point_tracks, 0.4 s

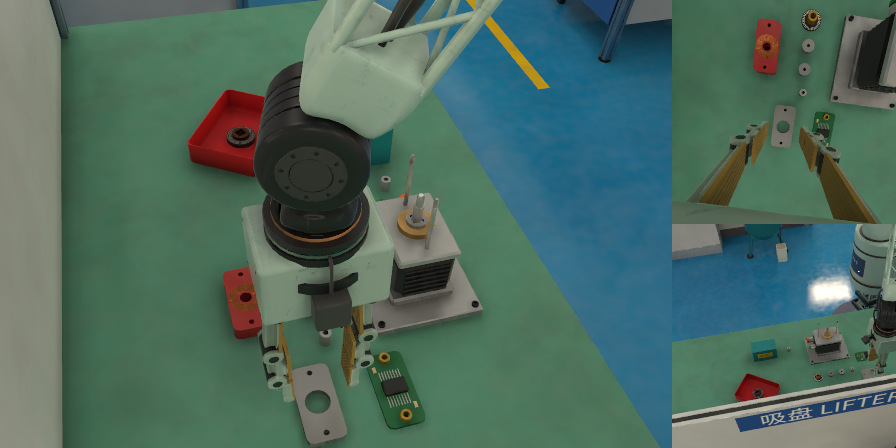R -20 164 747, -1 68 73, 96 -19 19, 61. Base. Camera 732, 3 -68 -73
0: (316.4, 306.6, 0.659)
1: (281.6, 378.2, 0.739)
2: (352.2, 361.5, 0.755)
base: (0.000, 0.000, 0.000)

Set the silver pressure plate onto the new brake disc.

0: (318.0, 315.3, 0.669)
1: (281.8, 385.4, 0.748)
2: (351.5, 369.3, 0.765)
